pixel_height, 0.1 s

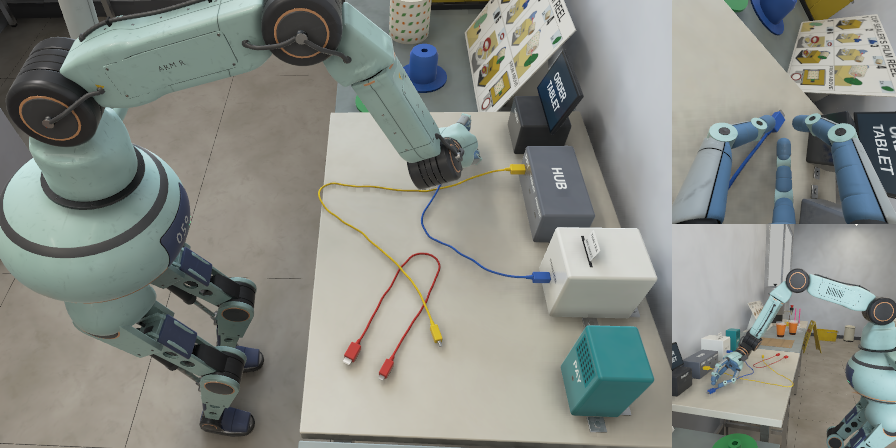R 226 775 850, 37 49 79, 89 -43 -15, 24, tips 0 -20 147, 17 10 147, -18 10 147. Base. Camera 812, -4 78 63, 100 5 0

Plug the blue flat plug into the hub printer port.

R461143021500500500501t500500500i500500500m500500500 B500500500
